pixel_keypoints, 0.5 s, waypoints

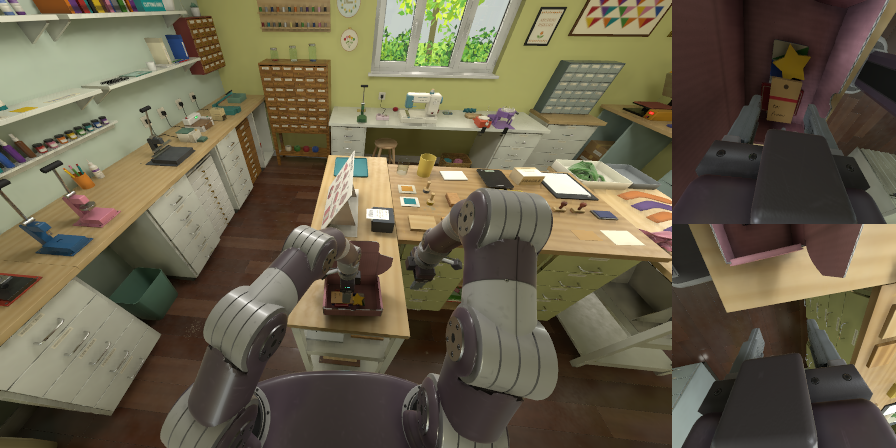R 263 178 762, 0 58 81, 3 -81 58, 63. L 38 254 849, -1 72 69, -2 69 -72, 63. Base. Camera 851, 0 -72 -70

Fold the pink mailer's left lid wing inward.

R575519491566560500564535486 L479552420480595437482567429 B500500500
